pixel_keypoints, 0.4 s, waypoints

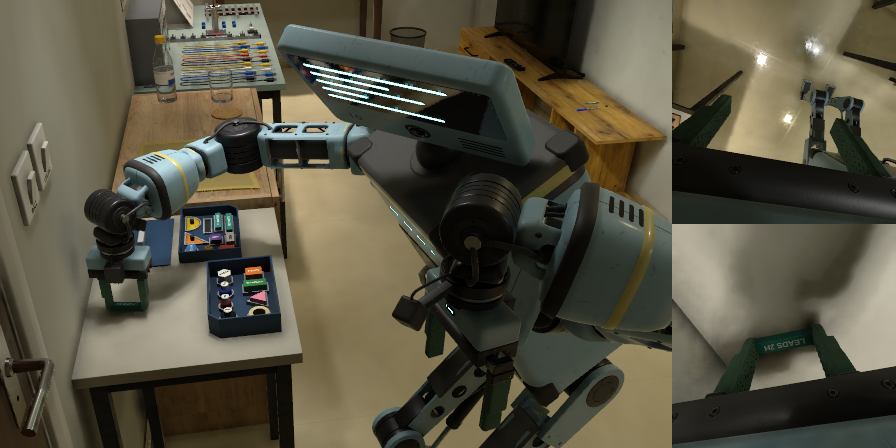R -415 155 1375, -1 86 52, 100 2 -1, 59. L 139 174 769, 0 86 52, -37 -48 80, 110. Base. Camera 1641, 0 -86 -52

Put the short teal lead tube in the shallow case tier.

R281524491273599492307600492 L634602500
